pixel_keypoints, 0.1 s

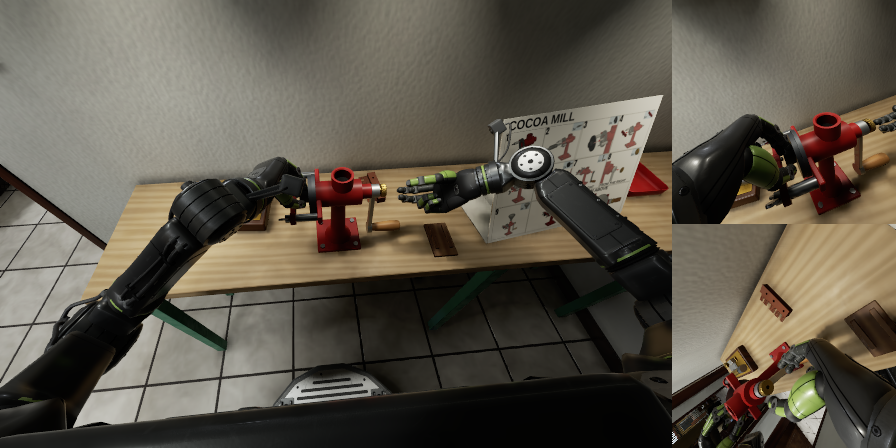R 157 -77 577, -99 7 -7, -5 25 97, 44, tips 15 17 124, 24 76 125, 6 77 125, -10 40 66, -21 39 60. L -72 -58 527, 40 29 87, 9 93 -36, 20, tips 15 -29 124, 23 -64 125, 6 -64 125, -10 -40 66, -21 -39 60. Base. Head -5 54. Camera 586, 0 -59 -81

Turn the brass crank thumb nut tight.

R624441501576436495566455506t500500500i500500500m500500500r500500499l500500500 L425412499464472497463441501t500500500i502498501m500500500r500500500l499500500 B500500499 E500500
